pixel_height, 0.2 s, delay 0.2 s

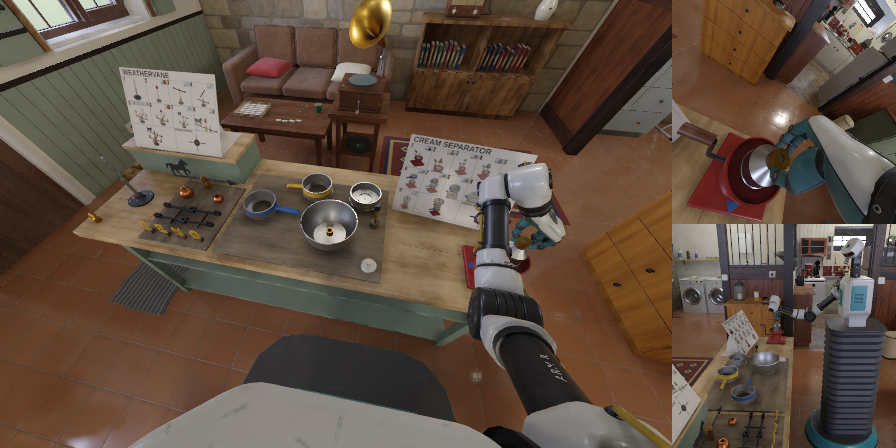R 531 540 360, 0 100 -1, 93 0 -36, 26, tips 17 26 124, 24 68 126, 6 66 125, -10 43 56, -22 42 51. Base. Camera 733, 0 79 62, 100 1 0

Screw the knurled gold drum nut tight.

R524239193501420501514t499493500i500507500m501508500r500500503l500499501 B500500500
